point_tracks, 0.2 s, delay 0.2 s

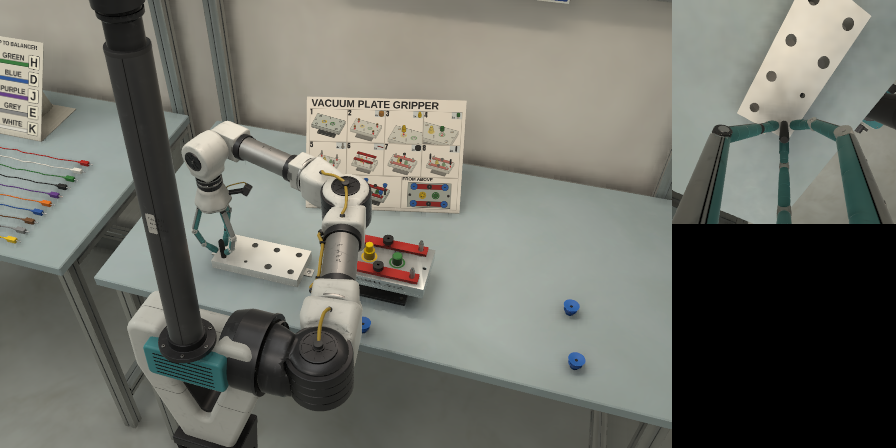R -283 57 1684, 2 73 68, -29 66 -69, 20, tips 0 -15 200, 15 8 199, -14 8 200. Base. Camera 1246, -2 -73 -68
0: (214.5, 210.2, 1.602)
1: (224.6, 240.6, 1.698)
2: (218.1, 251.5, 1.670)
3: (0.000, -0.015, 0.200)
4: (0.015, 0.008, 0.199)
5: (-0.014, 0.008, 0.200)
base: (0.000, 0.000, 0.000)

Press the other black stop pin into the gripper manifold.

0: (214.6, 210.6, 1.603)
1: (223.2, 243.6, 1.692)
2: (219.9, 249.1, 1.678)
3: (0.000, -0.010, 0.199)
4: (0.008, 0.005, 0.199)
5: (-0.010, 0.006, 0.199)
